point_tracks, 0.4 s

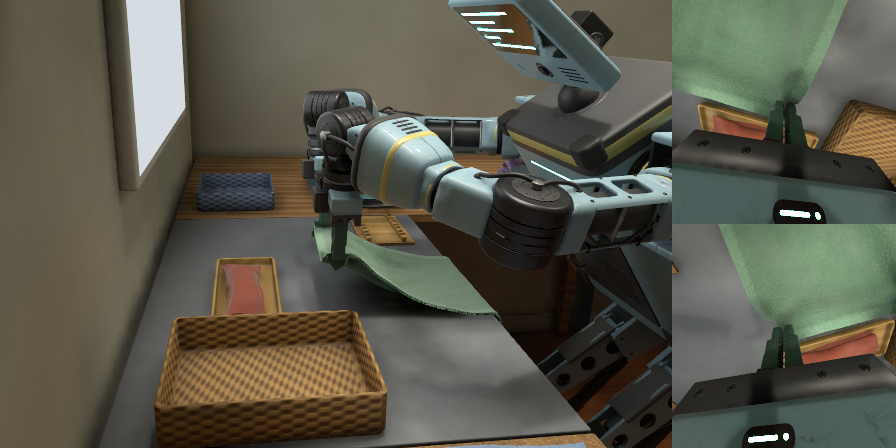R -22 -12 1197, -2 99 16, 14 16 -98, 4. L 3 45 1030, -6 89 45, 14 45 -88, 5. Base. Camera 472, 2 -95 -31
0: (324.9, 154.9, 1.178)
1: (323.0, 216.0, 1.209)
2: (324.6, 217.9, 1.185)
10: (341.7, 183.6, 0.976)
11: (338.1, 253.4, 1.019)
12: (336.1, 246.3, 1.040)
base: (0.000, 0.000, 0.000)

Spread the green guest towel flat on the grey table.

0: (297.6, 188.1, 1.171)
1: (295.1, 245.4, 1.219)
2: (296.2, 249.8, 1.195)
10: (306.4, 216.2, 1.005)
11: (304.6, 286.3, 1.033)
12: (303.5, 281.5, 1.052)
